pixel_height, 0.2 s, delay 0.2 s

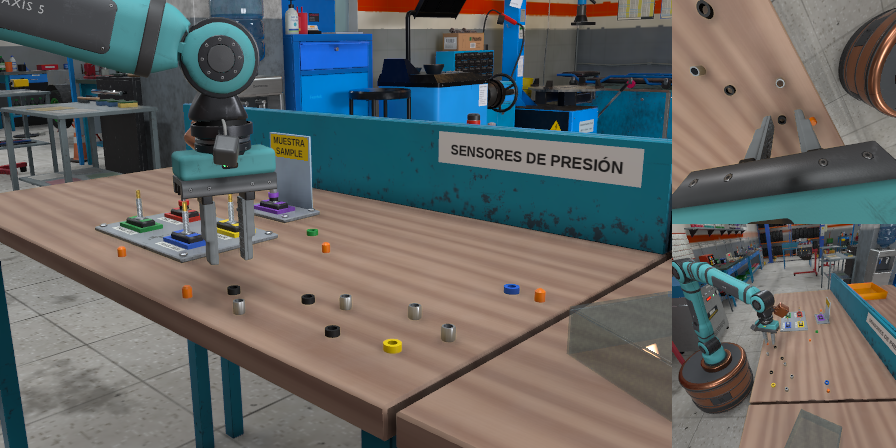R -132 232 787, 0 100 1, -91 0 -42, 30. Camera 296, -1 25 97, 100 2 0

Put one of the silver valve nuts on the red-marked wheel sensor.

R236274046499485500500
